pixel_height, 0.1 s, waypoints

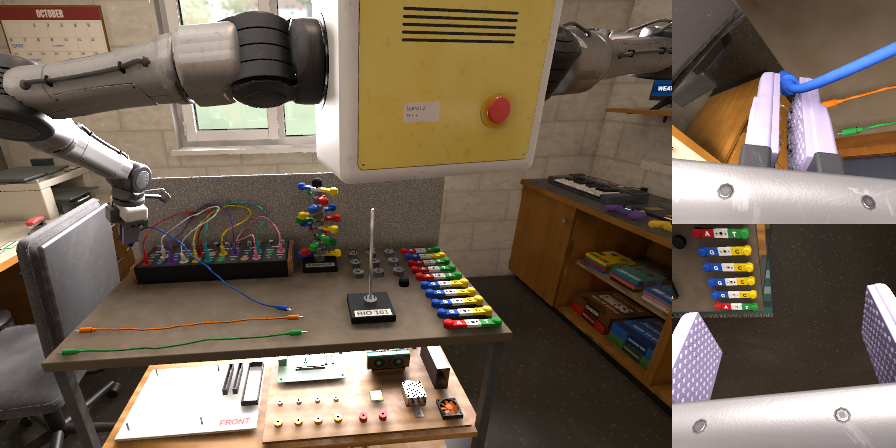R 446 57 1024, 0 100 0, 97 0 25, 94. L -547 348 835, -26 96 8, 74 25 -62, 9. Camera 528, 0 36 93, 100 1 0

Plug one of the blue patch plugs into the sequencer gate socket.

R493110471500501500500 L132229192512490487491
